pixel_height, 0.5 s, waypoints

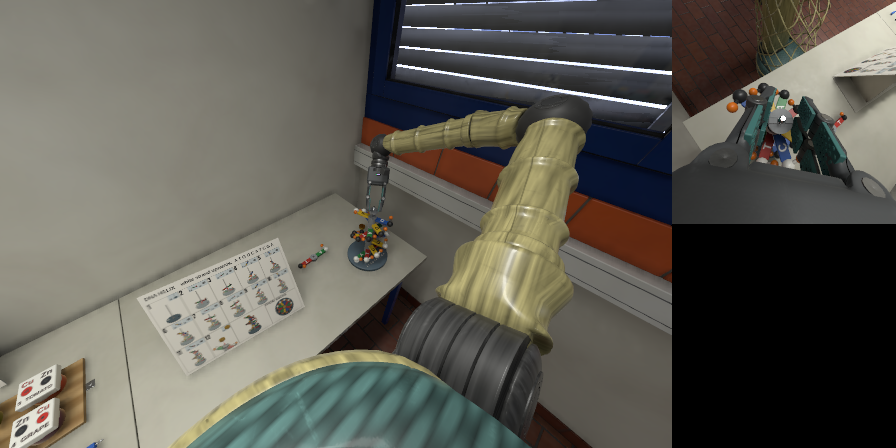R 147 543 680, -11 77 -63, -98 0 17, 32. Base. Head -42 43. Camera 841, 0 68 73, 100 0 0

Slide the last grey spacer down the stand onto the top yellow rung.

R373210277500499500469 B500500500
